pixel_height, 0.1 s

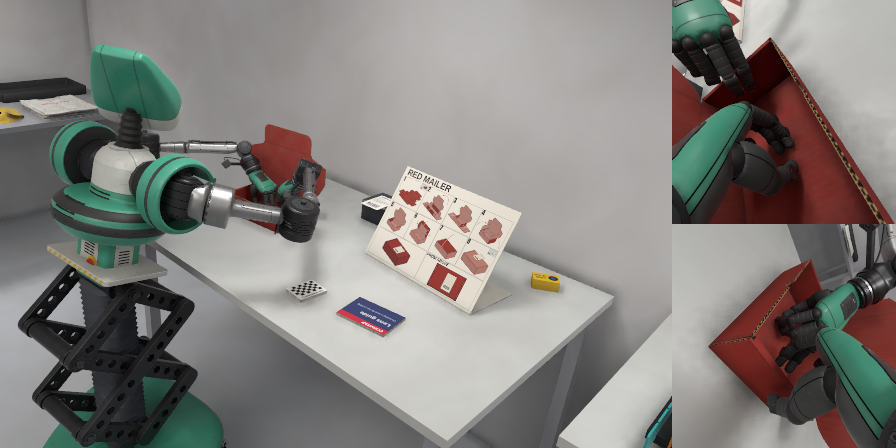R -93 796 1827, 24 91 33, -83 1 56, 34, tips 15 22 124, 24 72 126, 6 71 125, -10 42 74, -21 39 60. L -208 842 1905, -1 100 -1, -78 0 62, 15, tips 16 -33 123, 23 -63 124, 6 -64 124, -10 -40 65, -22 -39 59. Base. Camera 858, 3 42 91, 100 -6 0

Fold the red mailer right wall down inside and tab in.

R293202083500500500501t500500500i500500500m500500500r500499495l500500500 L260214000499500501510t499505501i501496501m500497501r500500500l500500500 B500500500
